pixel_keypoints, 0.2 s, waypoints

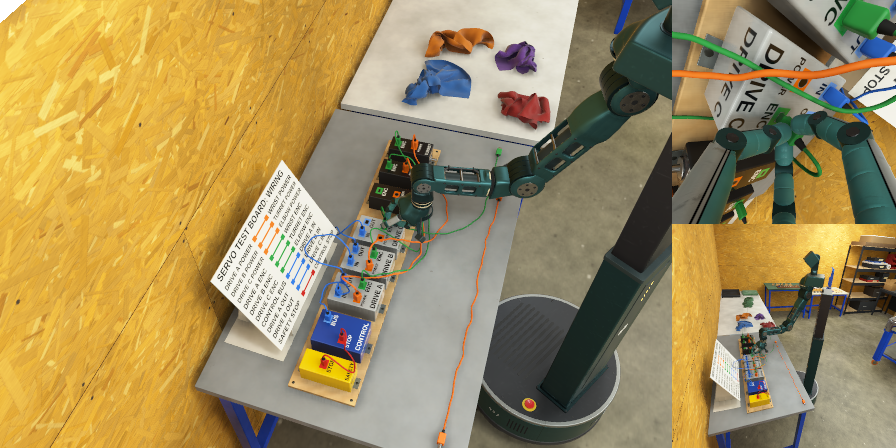R 157 -6 1859, -56 33 76, -77 -55 -32, 6, tips 0 -1 149, 14 8 150, -14 8 151. Base. Camera 1556, -5 -62 -78

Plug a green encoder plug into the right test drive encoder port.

R578476501556501502547492500t500508495i465486472m536486471 B500500500
